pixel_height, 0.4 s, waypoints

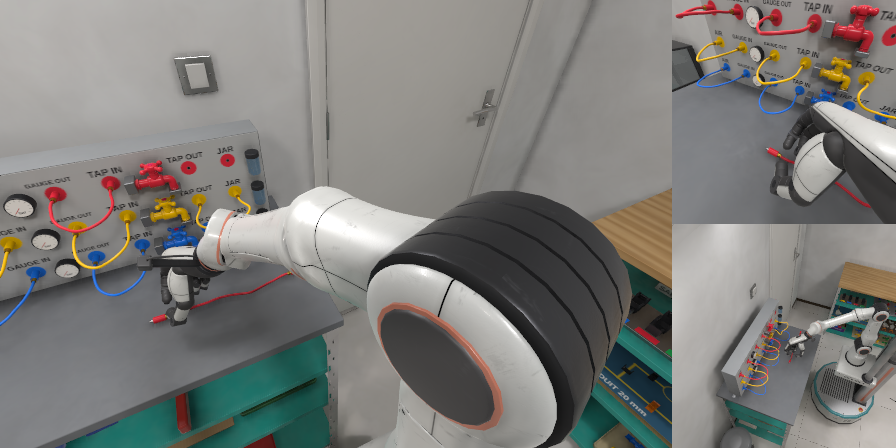R -347 552 404, -37 89 -28, -56 4 83, 11, tips 24 43 155, 25 90 157, 9 62 105, -14 57 94, -31 55 85. Base. Head -23 38. Camera 594, 0 62 78, 100 0 0

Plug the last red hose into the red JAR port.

R171303035501498506499t500500500i500500500m499500500r500500500l500500500 B500500500
